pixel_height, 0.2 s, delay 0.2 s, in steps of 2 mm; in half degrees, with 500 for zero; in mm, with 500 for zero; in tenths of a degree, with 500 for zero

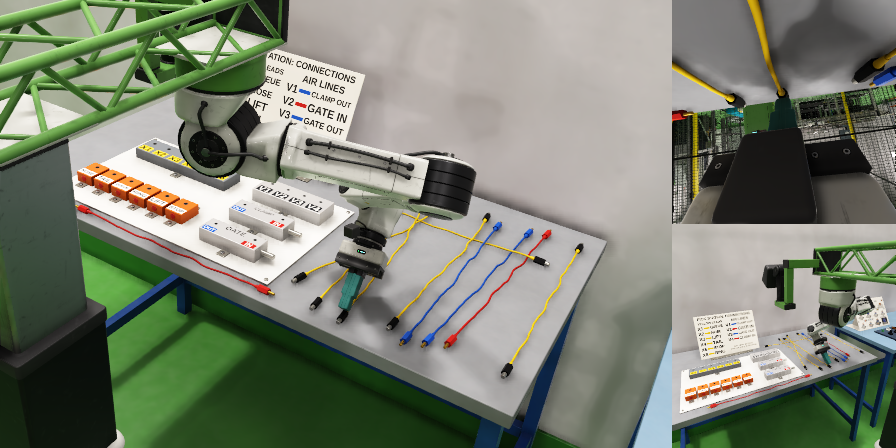R 98 930 1199, -29 71 -64, 91 0 -42, 0. Base. Camera 1813, 4 53 85, 100 -8 0

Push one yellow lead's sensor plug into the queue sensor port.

R345303441500500500530 B500500500
